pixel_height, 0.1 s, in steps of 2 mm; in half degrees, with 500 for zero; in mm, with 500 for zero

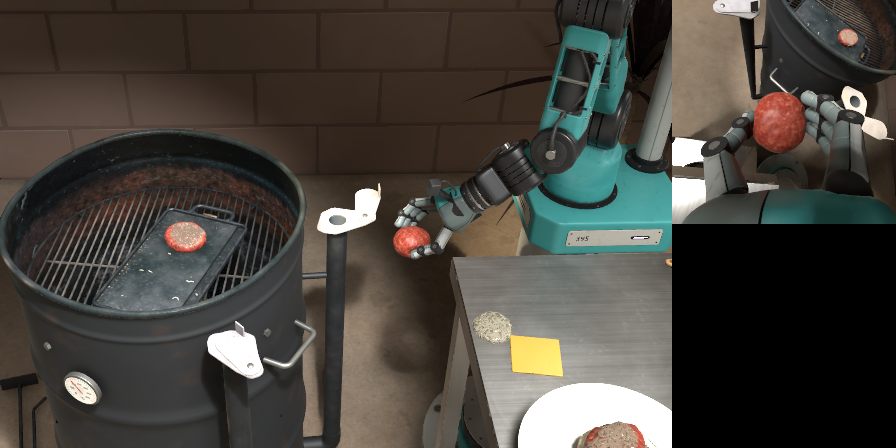R 154 969 1182, -74 67 1, -24 -27 93, 50, tips 0 -36 122, 19 24 123, 0 29 124, -19 28 123. Camera 1939, 1 62 78, 100 -2 0

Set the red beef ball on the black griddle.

R381230483501497501485t500502500i500500500m500497500r500498499
